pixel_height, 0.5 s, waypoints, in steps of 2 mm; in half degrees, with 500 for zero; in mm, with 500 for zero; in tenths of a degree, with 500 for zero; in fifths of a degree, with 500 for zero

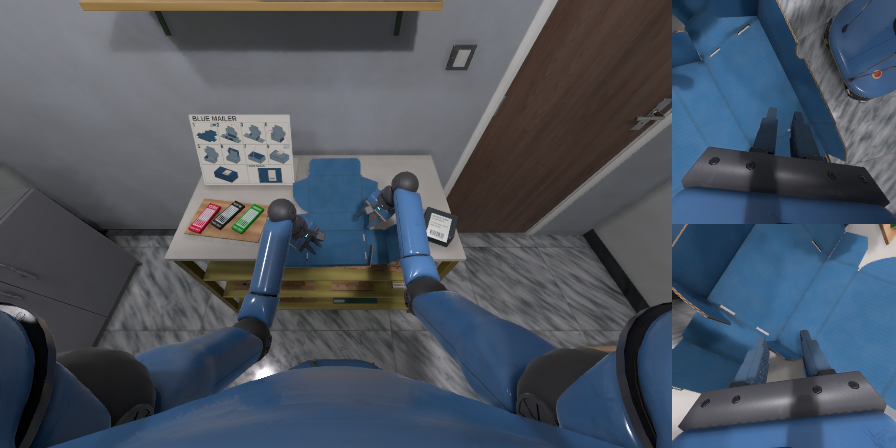R 110 711 521, -40 91 11, -67 -38 63, 45. L -73 731 413, 33 94 4, -58 24 -77, 22. Base. Head 0 55. Camera 1628, 0 82 57, 100 0 0

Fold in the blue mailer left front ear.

R353225444477537504511 L299263451521537509486 B500500500 E500500
